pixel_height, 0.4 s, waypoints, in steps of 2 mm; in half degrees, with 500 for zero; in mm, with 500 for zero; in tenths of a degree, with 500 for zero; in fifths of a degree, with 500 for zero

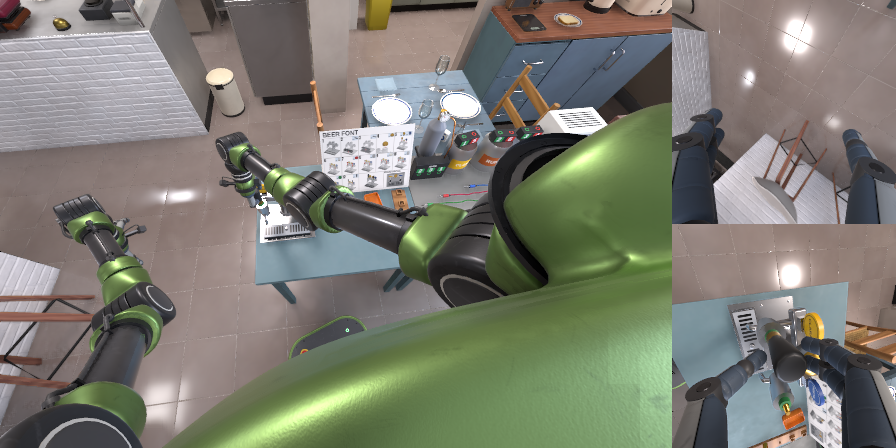R -293 774 515, -3 96 29, -8 -29 95, 37, tips 0 -28 146, 12 27 146, -12 27 147. L -686 772 322, -35 88 33, 36 45 -82, 126, tips 0 75 145, 12 -74 147, -12 -74 147. Base. Head -27 63. Camera 1816, 0 89 45, 100 0 0

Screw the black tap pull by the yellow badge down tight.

R256193521501384499499t500500500i500500501m500500500 L129241522 B500500500 E499500
